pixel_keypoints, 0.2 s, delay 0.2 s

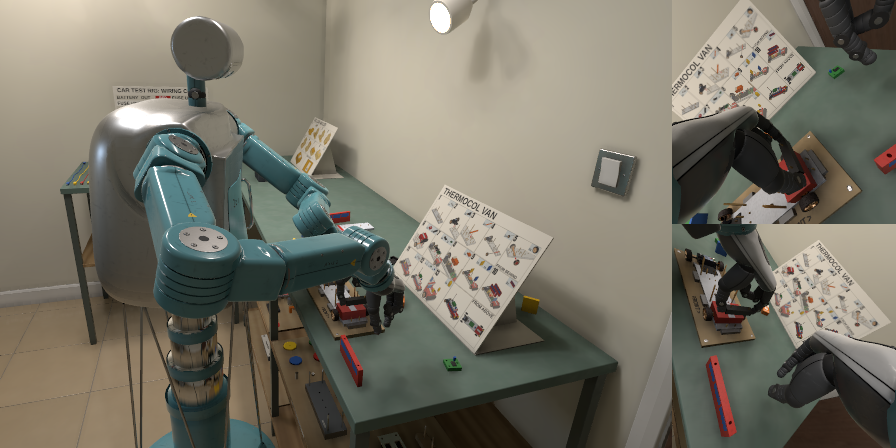R 92 197 881, -4 94 35, 65 -24 72, 7, tips 15 31 125, 15 62 126, 6 44 74. L 49 173 1043, -3 93 35, -96 7 -28, 34, tips 15 -13 124, 15 -81 125, 6 -44 66. Base. Camera 600, 4 -94 -35

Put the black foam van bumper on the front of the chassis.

R550566500541652498550642503t500500500i500500500m500500499 L523550499512622499527618496t501489499i501511499m500499499 B500500500
